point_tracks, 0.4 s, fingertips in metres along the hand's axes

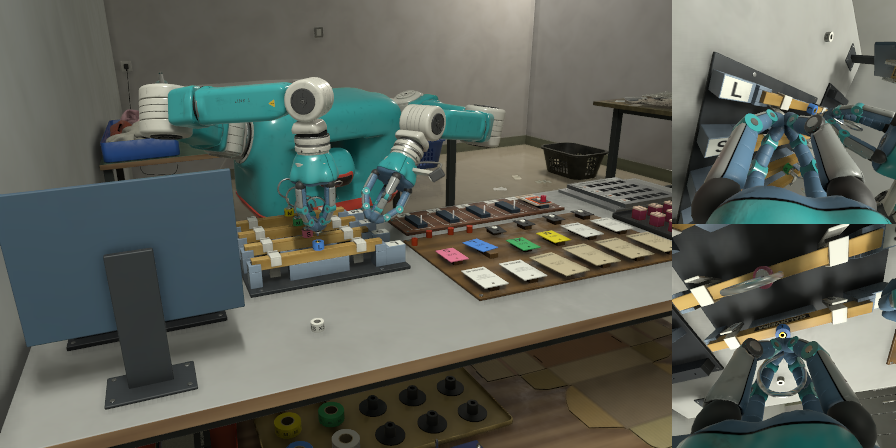R -32 -2 974, 5 95 31, 74 17 -65, 0, tips 0 -6 123, 4 0 123, 0 5 123, -7 0 123. L 71 -15 1027, -46 85 -24, 15 -20 -97, 1, tips 0 7 124, 7 0 122, 0 -7 122, -8 0 123. Base. Camera 1241, -4 -94 -33
0: (312.3, 154.5, 0.936)
1: (312.6, 220.9, 0.980)
2: (320.8, 222.9, 0.967)
3 thumb: (0.000, -0.006, 0.123)
4 index: (0.004, 0.000, 0.123)
5 middle: (0.000, 0.005, 0.123)
6 ring: (-0.007, 0.000, 0.123)
10: (401.0, 161.3, 1.056)
11: (374.5, 213.6, 1.016)
12: (372.0, 216.1, 1.037)
13 thumb: (0.000, 0.007, 0.124)
14 index: (0.007, 0.000, 0.122)
15 middle: (0.000, -0.007, 0.122)
16 ring: (-0.008, 0.000, 0.123)
base: (0.000, 0.000, 0.000)

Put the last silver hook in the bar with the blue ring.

0: (312.7, 156.5, 0.937)
1: (312.4, 222.8, 0.981)
2: (320.6, 224.9, 0.968)
3 thumb: (0.000, 0.006, 0.115)
4 index: (-0.014, 0.000, 0.111)
5 middle: (-0.002, -0.013, 0.111)
6 ring: (0.013, 0.000, 0.109)
10: (401.0, 161.3, 1.056)
11: (374.4, 213.7, 1.017)
12: (372.1, 216.0, 1.036)
13 thumb: (0.000, 0.004, 0.122)
14 index: (0.004, 0.000, 0.121)
15 middle: (0.000, -0.004, 0.121)
16 ring: (-0.003, 0.000, 0.120)
